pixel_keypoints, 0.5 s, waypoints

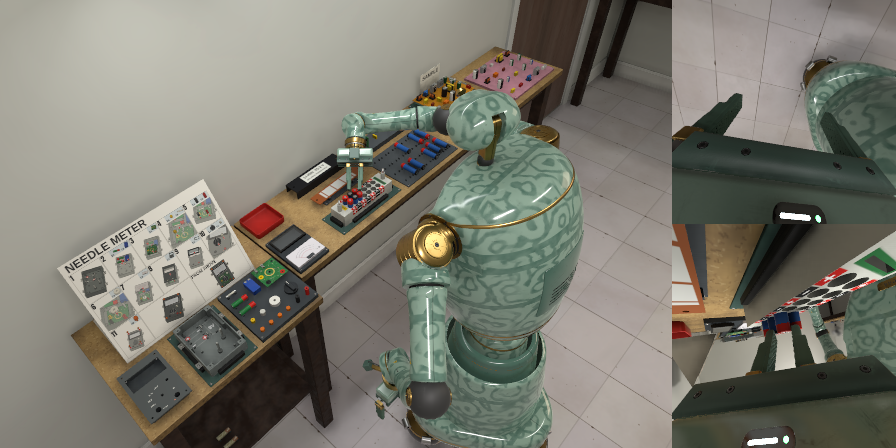R 57 -116 1650, -3 97 -24, 99 1 -10, 22. L 172 519 1557, 7 70 71, 70 -54 46, 110. Base. Camera 1983, -7 -70 -71

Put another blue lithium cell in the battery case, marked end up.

R522371482514427486530426487
